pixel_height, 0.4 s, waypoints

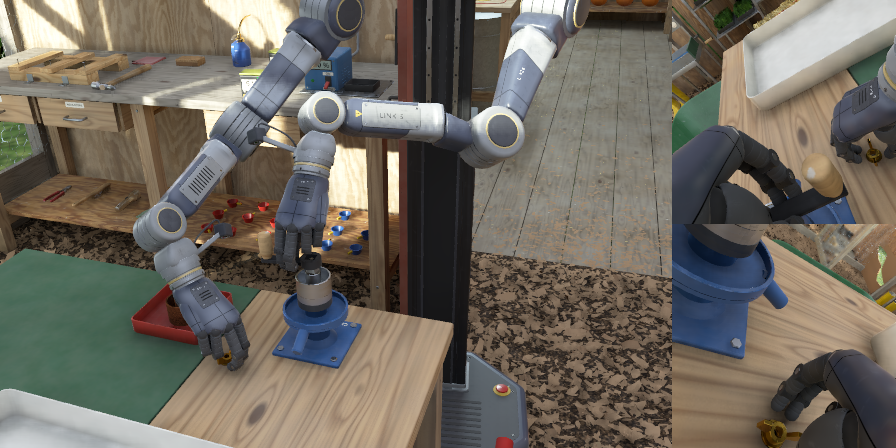R -219 708 892, 0 100 0, 71 0 -70, 32, tips 15 24 124, 23 71 125, 6 71 125, -10 40 66, -22 39 60. L -101 560 942, -10 99 3, 21 0 98, 11, tips 14 -33 124, 23 -58 125, 7 -59 125, -10 -43 56, -22 -42 51. Base. Camera 723, -2 47 88, 100 5 0

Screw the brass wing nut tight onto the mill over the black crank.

R226354014500501499501t500500500i500500499m500500501r500500500l500500500 L291258162500502500489t502481493i498511496m499507497r500500500l501501501 B500500500
